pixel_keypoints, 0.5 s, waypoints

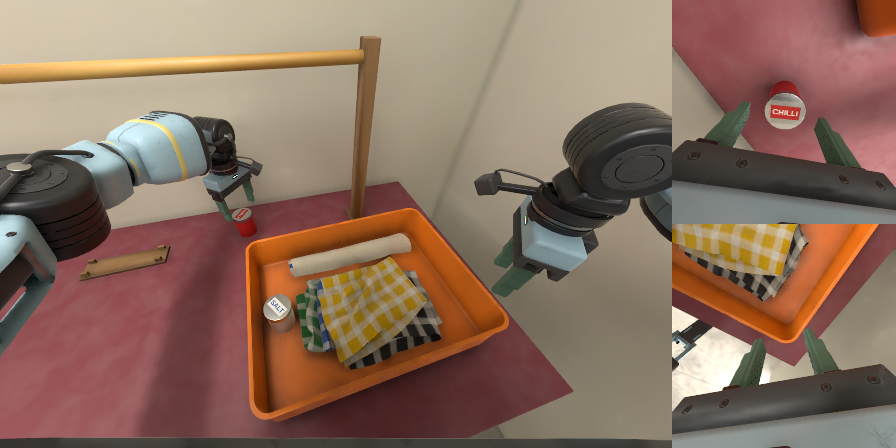R 267 80 358, -1 71 70, 49 -60 62, 50. L -276 -49 643, 0 72 69, -39 64 -66, 84. Base. Head 0 45. Camera 1317, 0 -71 -70

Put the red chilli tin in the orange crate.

R717491501 L396443559397508559418478545 B500500500
